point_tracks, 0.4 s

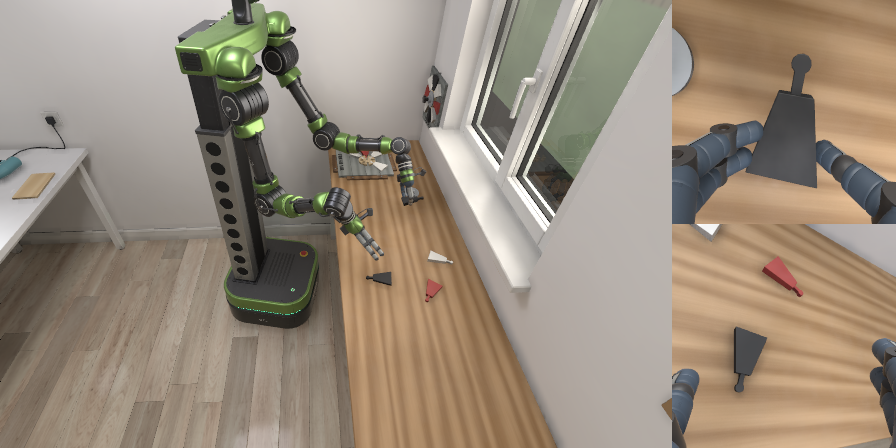R 128 88 1295, 61 76 23, 15 18 -97, 126, tips 0 -75 146, 12 74 147, -12 74 147. L 322 -114 1633, 18 75 63, 13 62 -77, 41, tips 0 30 145, 12 -24 147, -12 -31 147. Base. Camera 1092, 1 -74 -67
0: (351.1, 222.1, 1.268)
1: (366.6, 243.2, 1.367)
2: (376.7, 253.4, 1.224)
3: (0.000, -0.075, 0.146)
4: (0.012, 0.074, 0.147)
5: (-0.012, 0.074, 0.147)
10: (405.8, 174.8, 1.557)
11: (409.3, 201.3, 1.610)
12: (405.4, 193.6, 1.657)
13: (0.000, 0.030, 0.145)
14: (0.012, -0.024, 0.147)
15: (-0.012, -0.031, 0.147)
base: (0.000, 0.000, 0.000)

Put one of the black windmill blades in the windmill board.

0: (351.1, 221.9, 1.268)
1: (366.6, 243.1, 1.367)
2: (376.6, 253.2, 1.224)
10: (382.4, 164.2, 1.657)
11: (396.6, 185.7, 1.692)
12: (400.9, 178.5, 1.710)
13: (0.000, 0.022, 0.143)
14: (0.012, -0.016, 0.145)
15: (-0.012, -0.024, 0.145)
